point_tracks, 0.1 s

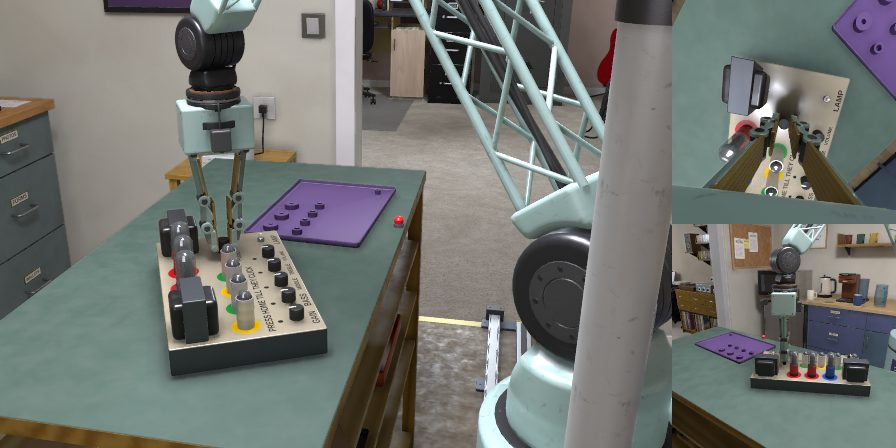R -202 20 1328, 1 93 36, 95 -12 28, 20. Base. Camera 595, -1 -93 -37
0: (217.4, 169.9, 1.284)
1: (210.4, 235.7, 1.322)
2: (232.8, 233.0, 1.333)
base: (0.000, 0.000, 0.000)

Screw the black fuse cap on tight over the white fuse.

0: (217.4, 169.4, 1.284)
1: (212.0, 233.8, 1.328)
2: (231.3, 233.9, 1.327)
